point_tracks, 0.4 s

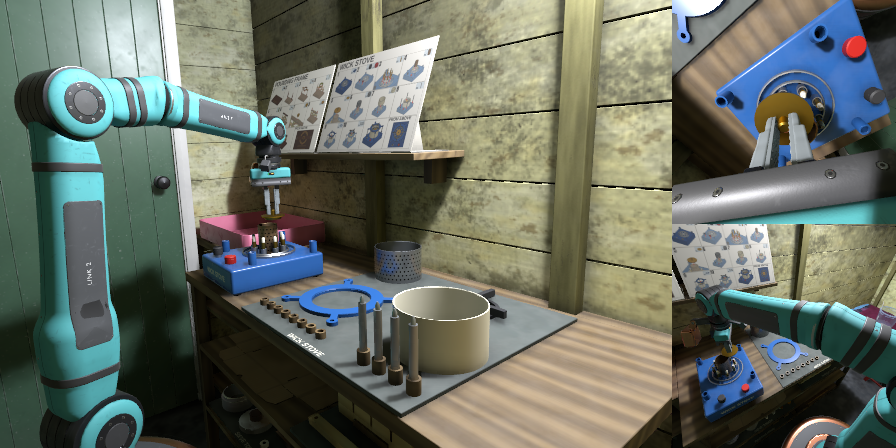R -185 -40 1265, 4 98 18, -96 9 -25, 13. Camera 391, -4 -98 -18
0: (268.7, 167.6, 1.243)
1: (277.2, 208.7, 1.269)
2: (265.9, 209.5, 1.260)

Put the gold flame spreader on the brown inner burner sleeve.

0: (262.4, 170.5, 1.280)
1: (270.0, 210.3, 1.306)
2: (260.2, 211.0, 1.299)
